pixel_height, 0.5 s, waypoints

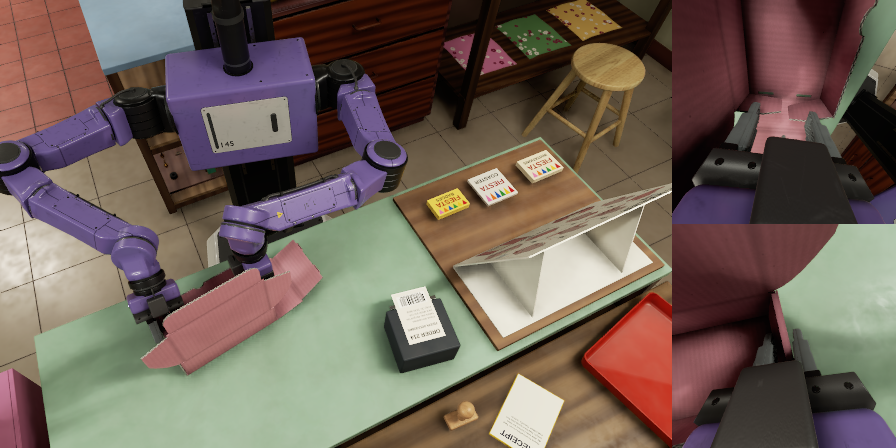R -341 989 401, 24 76 -61, -86 -13 -50, 26. L -170 956 526, 0 100 0, -48 0 88, 66. Base. Camera 1031, 0 82 58, 100 1 0

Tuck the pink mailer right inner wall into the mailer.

R171348024500501502485 L258283066501501500501 B500500500
